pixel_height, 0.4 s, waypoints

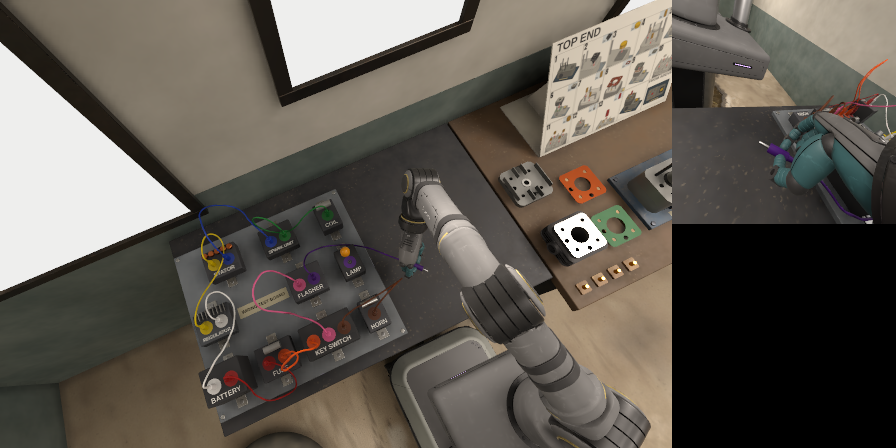R 133 841 209, 24 95 -19, -50 -4 -86, 2, tips 15 28 90, 16 48 92, 5 38 54. Base. Camera 901, -6 93 36, 100 6 0

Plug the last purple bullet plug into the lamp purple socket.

R400254147507502550498t501504498i500496498m500500500 B500500500
